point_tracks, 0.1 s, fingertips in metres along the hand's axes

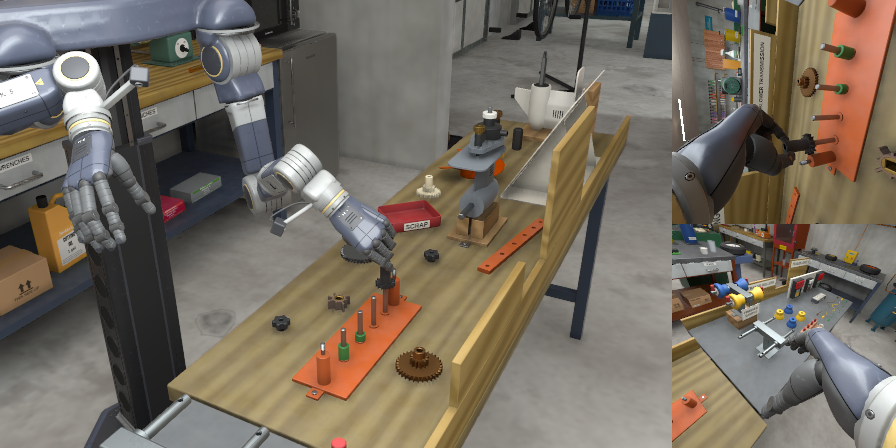R -287 -4 950, 47 84 27, -13 36 -92, 96, tips 15 -12 123, 21 106 124, 4 106 125, -13 107 122, -28 104 102. L 90 72 1241, 56 57 60, -47 -38 80, 7, tips 15 -31 124, 15 -60 125, 7 -45 63, -10 -43 56, -22 -42 51. Base. Camera 735, -2 -90 -44
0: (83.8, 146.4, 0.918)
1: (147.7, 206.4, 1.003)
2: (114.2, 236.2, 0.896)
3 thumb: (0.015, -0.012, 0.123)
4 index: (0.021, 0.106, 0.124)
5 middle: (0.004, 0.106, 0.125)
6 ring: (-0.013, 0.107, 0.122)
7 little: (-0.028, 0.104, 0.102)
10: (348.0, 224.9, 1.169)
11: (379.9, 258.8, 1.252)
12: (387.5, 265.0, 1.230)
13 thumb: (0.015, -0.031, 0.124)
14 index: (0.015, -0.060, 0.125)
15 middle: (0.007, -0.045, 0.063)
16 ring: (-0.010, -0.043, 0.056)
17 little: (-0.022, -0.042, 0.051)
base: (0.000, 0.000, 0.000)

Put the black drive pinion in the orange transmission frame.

0: (83.7, 146.4, 0.918)
1: (147.7, 206.4, 1.003)
2: (114.1, 236.1, 0.896)
10: (348.0, 230.7, 1.174)
11: (380.8, 264.8, 1.254)
12: (386.4, 269.4, 1.238)
13 thumb: (0.016, -0.046, 0.120)
14 index: (0.017, -0.046, 0.121)
16 ring: (-0.010, -0.042, 0.056)
17 little: (-0.021, -0.042, 0.051)
